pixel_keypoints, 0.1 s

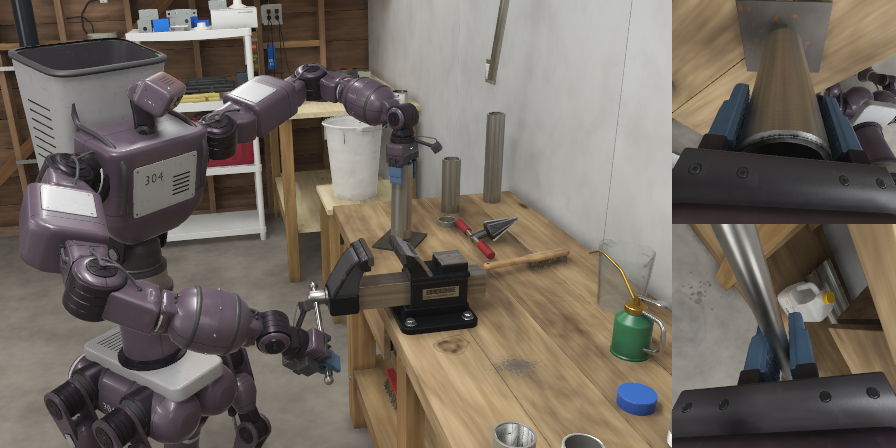R -10 301 1419, 67 49 56, 74 -49 -45, 12. L 192 -136 1908, 3 93 35, -58 31 -75, 60. Camera 1613, -3 -93 -36

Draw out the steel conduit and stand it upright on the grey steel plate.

R454674500491710498497704502 L565370501558435503571427499
